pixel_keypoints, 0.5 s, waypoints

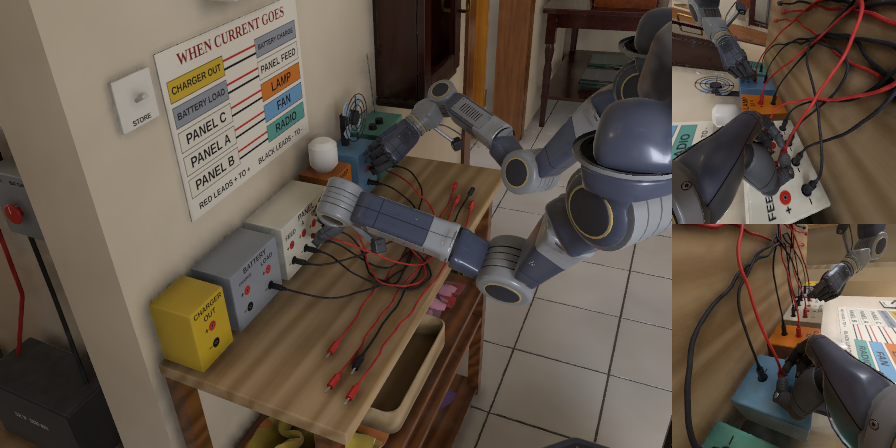R 91 -133 1512, -64 45 63, -39 51 -77, 1, tips 19 35 107, 18 57 109, 6 46 62, -10 43 55, -22 42 51. L -31 30 1277, -50 55 68, -47 49 -74, 2, tips 18 -35 107, 19 -58 108, 6 -46 62, -10 -43 55, -22 -42 51. Base. Camera 757, -7 -85 -52

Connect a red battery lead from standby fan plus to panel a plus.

R566377504533413502531417505t502521486i505480486m500500500r500500500l501500500 L512471501481523502485517499t501490495i501509496m500500500r500500500l501500500 B500500500
